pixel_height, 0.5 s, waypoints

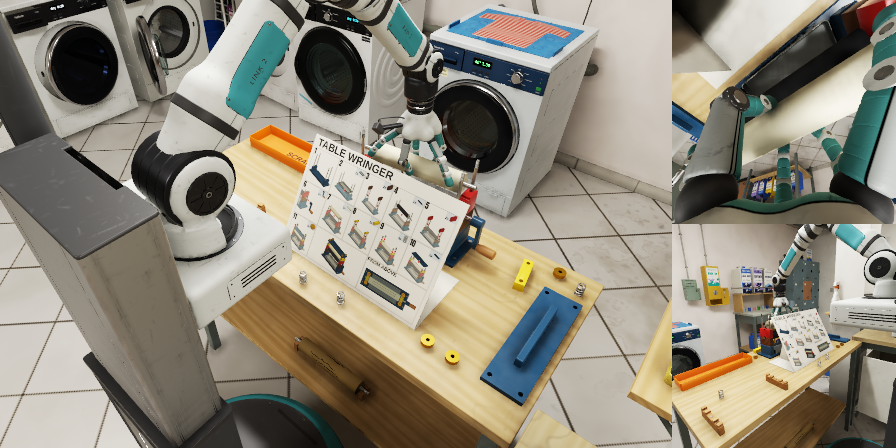R 192 676 971, 5 100 -4, 65 0 76, 57, tips 0 -28 145, 111 -36 130, 24 33 150, -24 33 150, -112 -36 129. Base. Camera 879, 0 67 75, 100 1 0

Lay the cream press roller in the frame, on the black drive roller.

R413166196503499503485t500509496i501500499m495492498r504492498l500500499 B500500500
